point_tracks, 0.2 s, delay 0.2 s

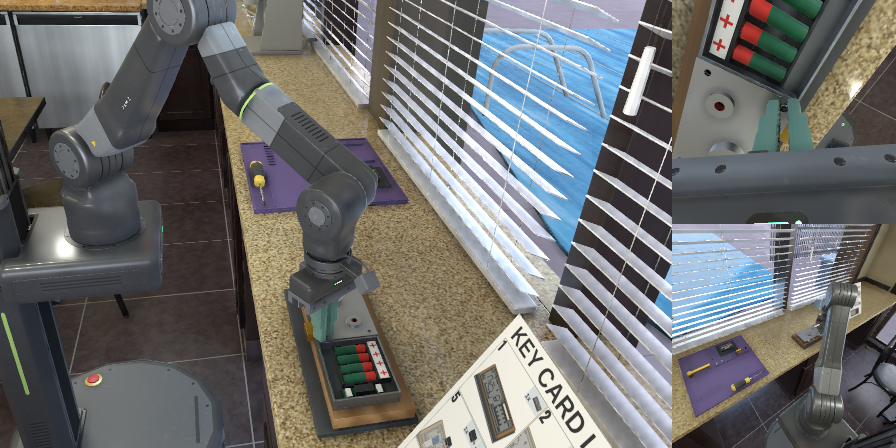R -19 168 908, -5 86 51, -71 33 -63, 7. Base. Camera 1544, 5 -86 -51
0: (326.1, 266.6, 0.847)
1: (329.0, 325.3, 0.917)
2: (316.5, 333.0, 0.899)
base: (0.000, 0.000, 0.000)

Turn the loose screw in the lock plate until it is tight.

0: (326.5, 266.9, 0.847)
1: (329.3, 329.1, 0.909)
2: (316.5, 329.4, 0.907)
